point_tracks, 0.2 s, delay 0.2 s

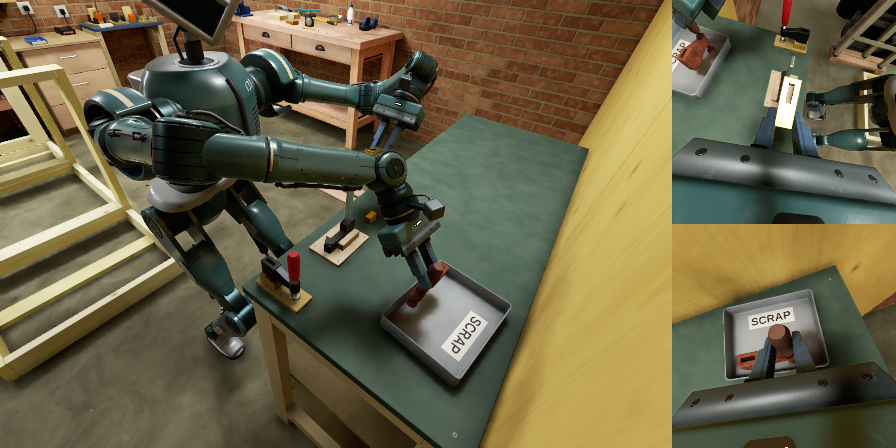R 170 96 569, 42 89 17, -70 44 -55, 23. L 105 -177 749, -45 89 8, -78 -44 45, 22. Base. Camera 568, 4 -75 -66
0: (403.0, 217.2, 0.548)
1: (435.0, 269.9, 0.581)
2: (422.1, 282.8, 0.557)
10: (402.6, 102.7, 0.740)
11: (371.8, 146.1, 0.759)
12: (386.6, 151.9, 0.740)
base: (0.000, 0.000, 0.000)

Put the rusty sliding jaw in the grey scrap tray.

0: (399.1, 227.4, 0.563)
1: (427.8, 281.4, 0.589)
2: (421.8, 287.3, 0.578)
10: (402.5, 102.4, 0.740)
11: (375.5, 147.3, 0.754)
12: (382.6, 150.1, 0.745)
